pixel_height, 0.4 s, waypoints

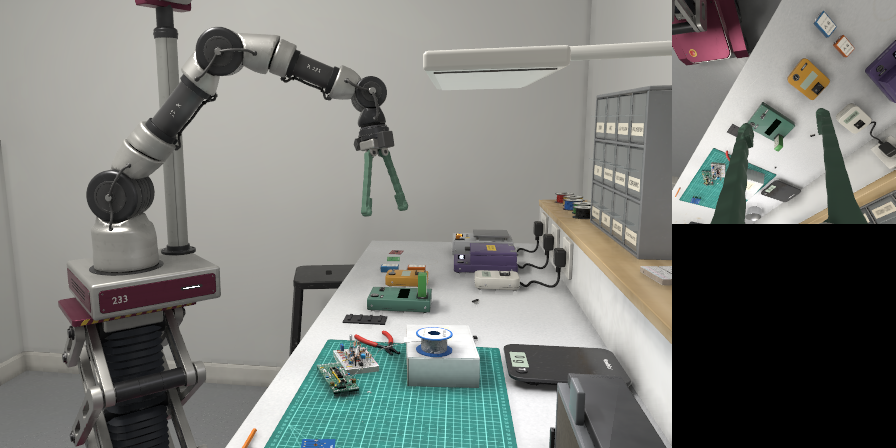R 108 196 1360, 13 98 -14, 78 -1 62, 96. Camera 390, 0 17 99, 100 2 0

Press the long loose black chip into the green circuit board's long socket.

R422224164493496493456
